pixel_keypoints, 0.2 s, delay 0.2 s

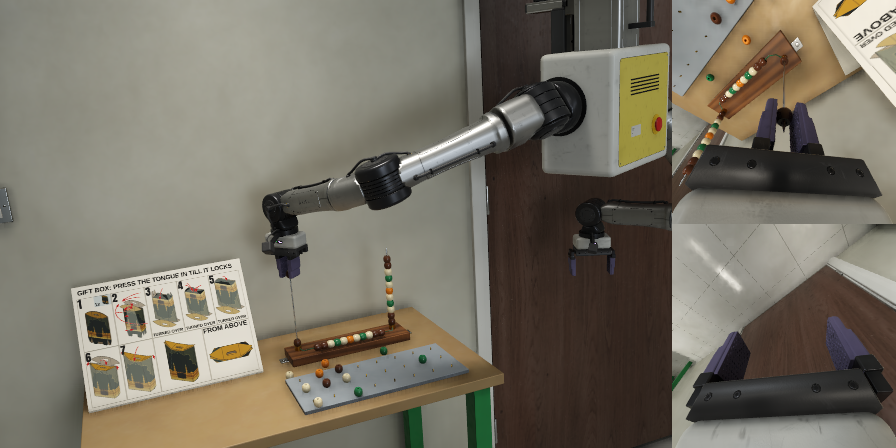R 748 133 1911, 9 97 24, -99 5 16, 94. L -119 122 1662, 10 97 24, -85 -4 52, 19. Base. Camera 1503, -9 -97 -24

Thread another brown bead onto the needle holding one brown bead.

R753507500 L447502500445569502461570498 B500500500
